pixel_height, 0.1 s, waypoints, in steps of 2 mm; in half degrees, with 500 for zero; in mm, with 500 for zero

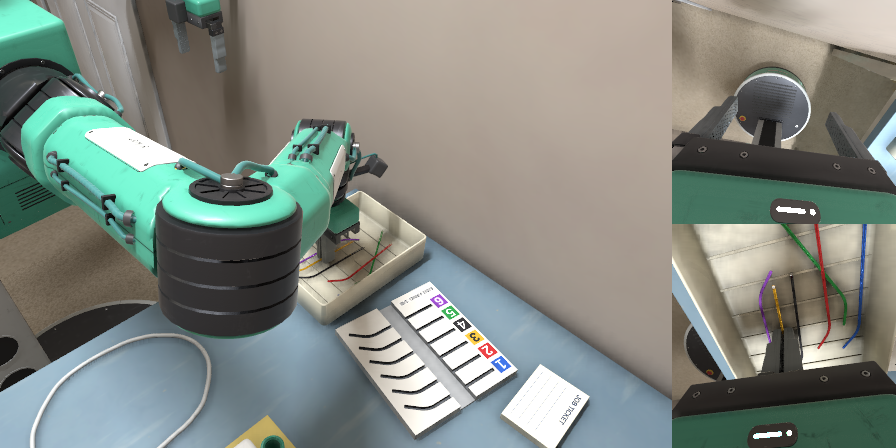R -16 621 614, 1 100 0, 63 0 -78, 2. L -259 452 982, 0 100 0, 72 0 -70, 110. Camera 1441, 0 67 74, 100 0 0

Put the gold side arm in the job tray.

R325253409500500499498 L201055495500500500500
